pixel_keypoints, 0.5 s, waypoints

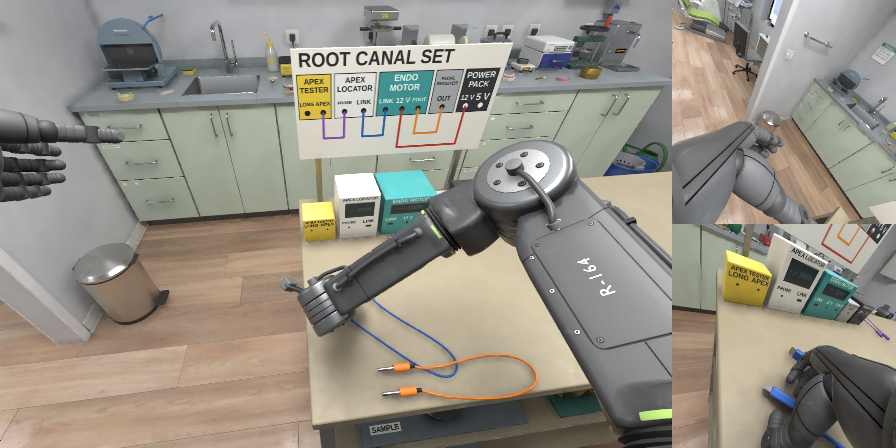R -4 171 637, -22 63 75, 59 -53 61, 22, tips 14 15 90, 13 64 91, 5 36 62, -8 34 55, -18 33 50. L -256 -77 300, 35 -18 92, 92 -10 -37, 81, tips 13 10 103, 18 -89 104, 3 -89 105, -11 -90 102, -24 -88 86. Base. Head -7 41. Camera 552, 0 -75 -66

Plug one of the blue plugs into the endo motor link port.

R511593490487635498498618493t500504499i501496499m500501499r500500499l500500499 L091369500 B500500500
